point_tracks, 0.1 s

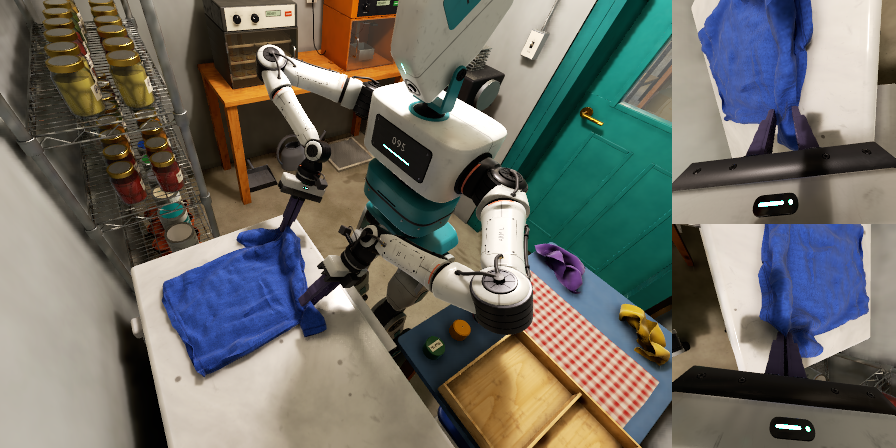R -160 11 969, -42 84 34, -84 -21 -51, 3. L -73 204 833, -65 65 41, 62 13 77, 30. Base. Camera 1646, 9 -67 -73
0: (298.4, 193.0, 0.927)
1: (287.1, 227.4, 0.974)
2: (280.5, 225.9, 0.963)
10: (336.9, 272.8, 0.785)
11: (314.2, 298.3, 0.853)
12: (301.4, 299.3, 0.814)
base: (0.000, 0.000, 0.000)

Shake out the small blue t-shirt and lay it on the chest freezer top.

0: (298.4, 192.9, 0.927)
1: (287.1, 227.3, 0.974)
2: (280.4, 225.8, 0.963)
10: (341.3, 266.6, 0.770)
11: (320.7, 292.3, 0.845)
12: (306.0, 294.1, 0.804)
